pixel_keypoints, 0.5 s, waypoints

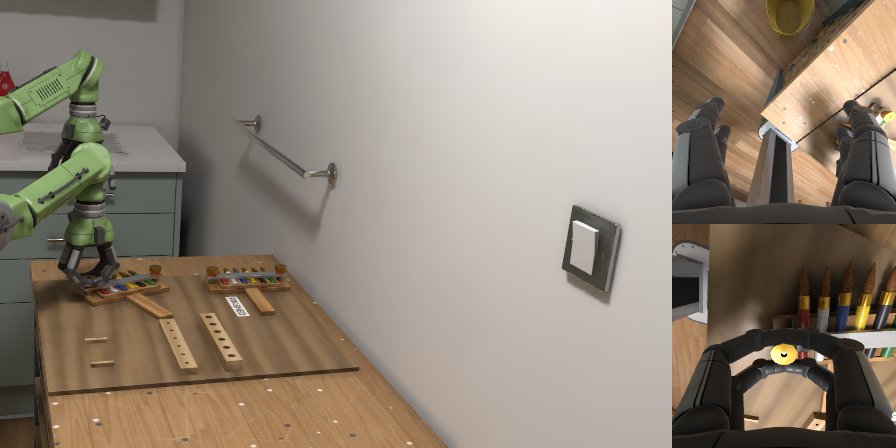R -509 125 1795, -9 96 27, 75 -11 65, 0, tips 18 -5 130, 18 3 130, -18 5 130, -18 -4 130. L -589 -102 2020, -9 96 27, 90 20 -40, 126, tips 18 74 147, 18 -74 147, -18 -74 147, -18 74 147. Base. Camera 701, 9 -96 -27

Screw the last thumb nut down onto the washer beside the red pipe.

R255506500249593494257584506t500489501i500512501m500512501r500489500 L248357500 B500500500
